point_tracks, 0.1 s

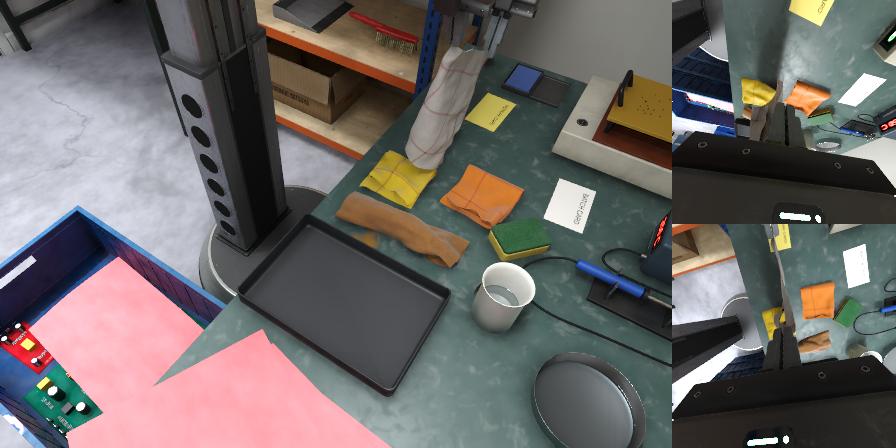R 185 -293 735, 15 41 90, 82 45 -35, 2. L 298 -337 919, -19 83 53, 87 39 -30, 2. Base. Camera 741, 0 -61 -79
0: (460.3, -34.6, 0.627)
1: (447.5, 32.5, 0.739)
2: (460.2, 36.9, 0.732)
10: (512.2, -18.1, 0.856)
11: (493.7, 51.2, 0.916)
12: (482.9, 48.0, 0.922)
base: (0.000, 0.000, 0.000)

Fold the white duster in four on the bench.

0: (456.7, -32.1, 0.640)
1: (444.5, 34.3, 0.751)
2: (456.0, 38.3, 0.744)
10: (513.2, -31.4, 0.847)
11: (494.7, 38.4, 0.916)
12: (484.8, 35.5, 0.922)
